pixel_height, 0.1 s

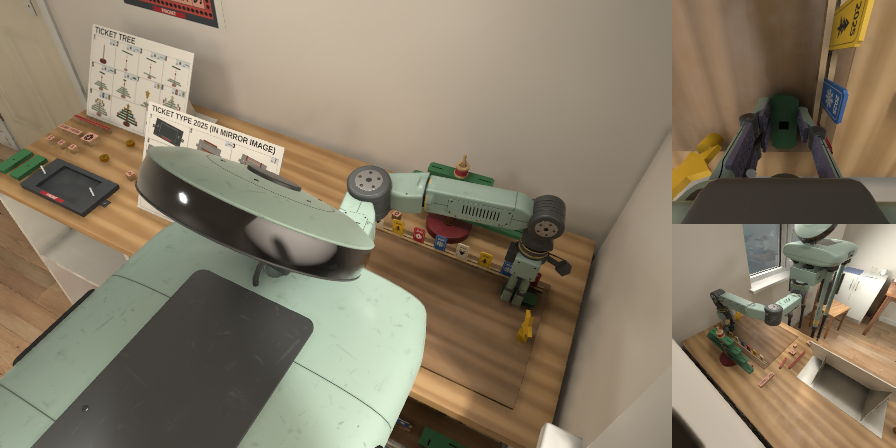R 420 957 685, 0 100 -1, 48 1 88, 33. Base. Camera 986, 0 73 69, 100 0 0

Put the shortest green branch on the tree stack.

R516278066500500500487 B500500500
